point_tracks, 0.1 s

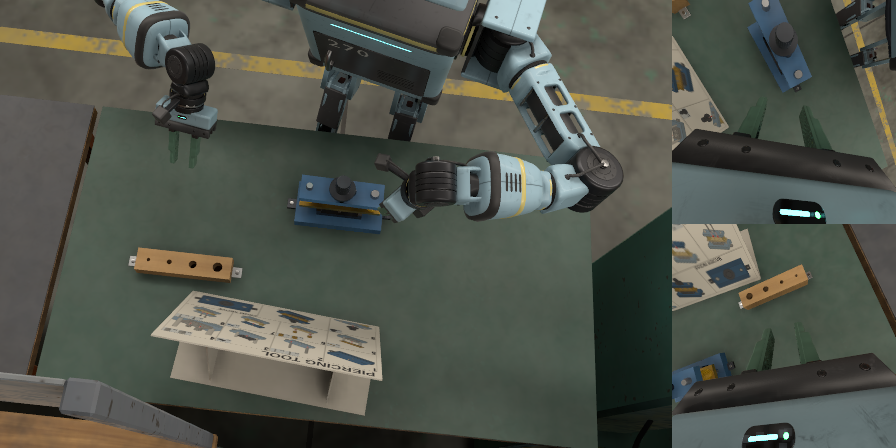R -313 -134 1396, -19 80 57, -96 -26 5, 30. L 115 -45 1352, -26 11 96, 73 -63 27, 47. Base. Camera 2349, 5 -34 -94
0: (186.2, 105.1, 1.328)
1: (194.0, 160.9, 1.395)
2: (170.9, 154.6, 1.397)
10: (415.5, 191.0, 1.237)
11: (404.7, 189.9, 1.361)
12: (381.0, 210.7, 1.343)
base: (0.000, 0.000, 0.000)

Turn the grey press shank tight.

0: (186.2, 105.2, 1.328)
1: (194.0, 161.0, 1.395)
2: (170.9, 154.7, 1.397)
10: (430.6, 195.2, 1.235)
11: (409.2, 193.4, 1.356)
12: (393.3, 220.1, 1.335)
